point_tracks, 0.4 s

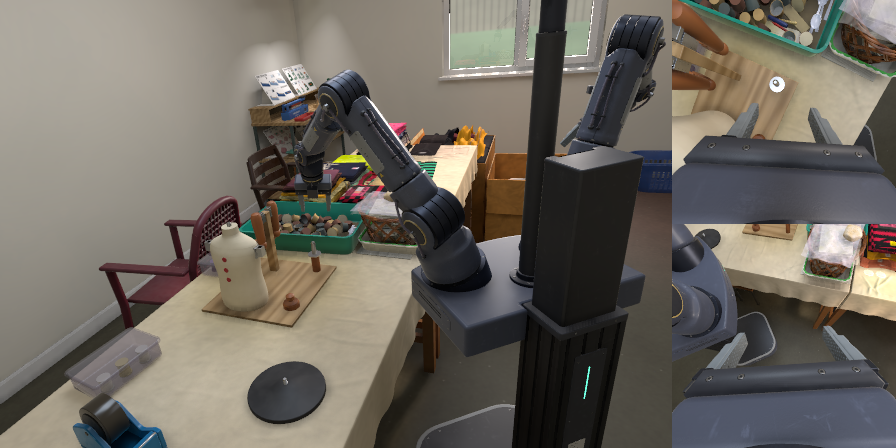R 711 -230 1320, -61 71 36, 5 -42 91, 110. L -66 -56 1432, 4 69 72, 100 -1 -5, 72. Base. Camera 816, -11 -91 -41
0: (605.5, 114.5, 1.277)
1: (582.4, 152.3, 1.261)
2: (563.2, 141.0, 1.379)
10: (311.7, 177.6, 1.345)
11: (328.8, 205.7, 1.429)
12: (300.7, 206.0, 1.434)
base: (0.000, 0.000, 0.000)

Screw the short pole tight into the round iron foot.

0: (605.5, 114.5, 1.277)
1: (582.4, 152.4, 1.261)
2: (563.2, 141.0, 1.379)
10: (308.0, 190.7, 1.448)
11: (324.9, 220.8, 1.510)
12: (298.2, 223.3, 1.508)
